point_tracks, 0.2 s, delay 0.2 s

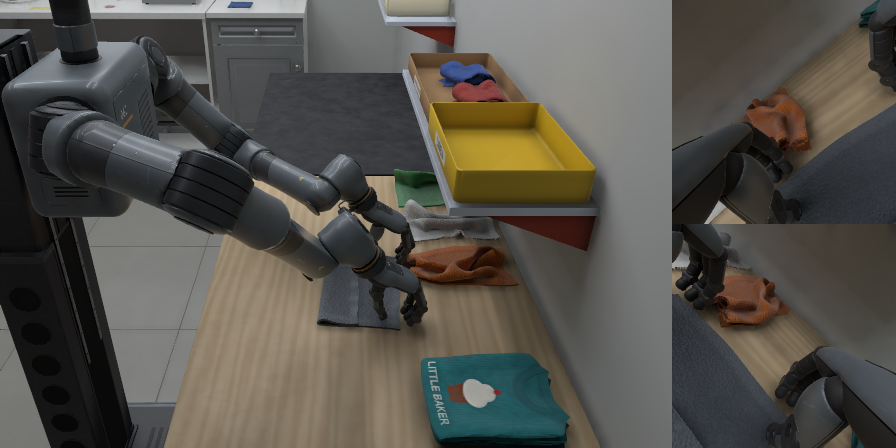R 114 171 1189, -2 86 51, 98 -8 16, 29, tips 17 24 123, 26 69 125, 6 70 124, -15 70 121. L 118 74 1357, 0 86 51, -100 0 0, 29, tips 16 -24 124, 26 -70 125, 6 -70 125, -15 -70 121. Base. Camera 782, 0 -86 -51
0: (397.9, 259.9, 1.128)
1: (381.5, 312.2, 1.185)
2: (405.8, 309.7, 1.193)
3: (0.017, 0.024, 0.123)
4: (0.026, 0.069, 0.125)
5: (0.006, 0.070, 0.124)
6: (-0.015, 0.070, 0.121)
10: (390.7, 209.4, 1.295)
11: (377.0, 256.3, 1.357)
12: (399.2, 256.4, 1.357)
13: (0.016, -0.024, 0.124)
14: (0.026, -0.070, 0.125)
15: (0.006, -0.070, 0.125)
16: (-0.015, -0.070, 0.121)
base: (0.000, 0.000, 0.000)

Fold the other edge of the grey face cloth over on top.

0: (397.9, 262.1, 1.130)
1: (381.6, 314.2, 1.188)
2: (405.8, 311.7, 1.195)
4: (0.025, 0.069, 0.125)
10: (390.8, 211.7, 1.298)
11: (377.1, 258.4, 1.360)
12: (399.3, 258.4, 1.360)
13: (0.017, -0.024, 0.124)
15: (0.006, -0.070, 0.124)
